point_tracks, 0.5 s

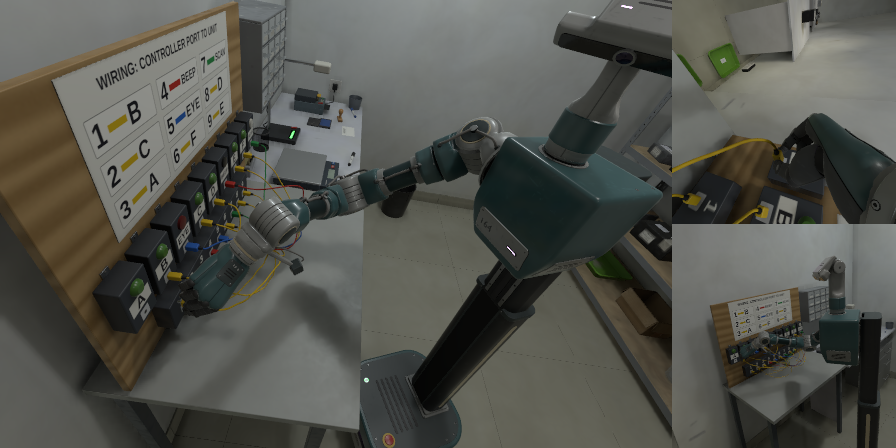R -274 148 604, -81 38 45, -12 64 -76, 2, tips 15 35 124, 16 58 125, 7 45 62, -10 43 56, -22 42 51. Base. Camera 1562, 15 -75 -65
0: (232.5, 282.0, 0.551)
1: (192.9, 296.2, 0.613)
2: (187.5, 305.9, 0.596)
3: (0.015, 0.035, 0.124)
4: (0.016, 0.058, 0.125)
5: (0.007, 0.045, 0.062)
6: (-0.010, 0.043, 0.056)
7: (-0.022, 0.042, 0.051)
base: (0.000, 0.000, 0.000)

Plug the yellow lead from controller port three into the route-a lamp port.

0: (209.3, 290.7, 0.545)
1: (170.2, 306.6, 0.603)
2: (165.2, 315.8, 0.587)
3: (0.017, 0.048, 0.120)
4: (0.018, 0.046, 0.120)
7: (-0.021, 0.042, 0.051)
